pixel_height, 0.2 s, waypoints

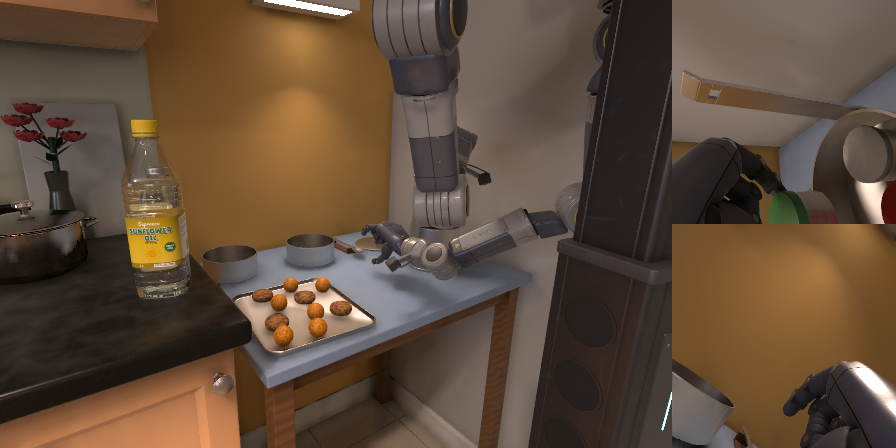R 94 331 996, -45 57 68, -32 -82 47, 46, tips 15 5 124, 15 88 126, 6 44 74, -10 40 66, -22 39 59. L 257 228 1073, -49 84 26, -47 0 -88, 31, tips 15 -15 124, 15 -76 125, 6 -45 63, -10 -43 56, -22 -42 51. Base. Camera 403, 0 26 97, 100 0 0

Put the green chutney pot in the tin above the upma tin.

R369245072t500500500i500500500m500500500r500500500l500500500 L425208160500501500485t501492499i501508499m500500500r500500500l501501500 B500500500
